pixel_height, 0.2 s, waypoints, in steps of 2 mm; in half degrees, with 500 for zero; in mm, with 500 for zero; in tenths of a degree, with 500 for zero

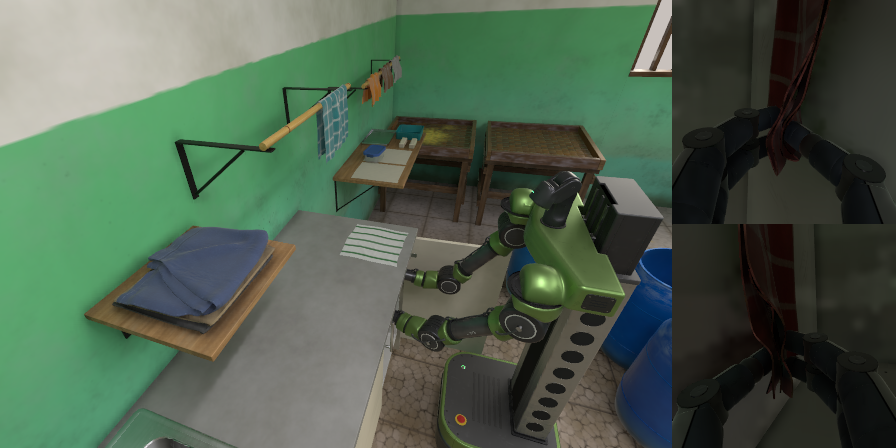R -36 1264 1289, -88 44 19, -42 -90 15, 1, tips 0 -11 146, 12 6 148, -12 7 147. L -90 1264 1138, -80 44 42, 41 90 -15, 0, tips 0 7 146, 12 -10 148, -12 -8 147. Base. Camera 1838, -3 56 83, 100 5 0

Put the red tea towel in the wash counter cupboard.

R344288283497500491499t500527485i500478489m500479490 L333311283496500491501t500476486i500522489m500519490 B500500500
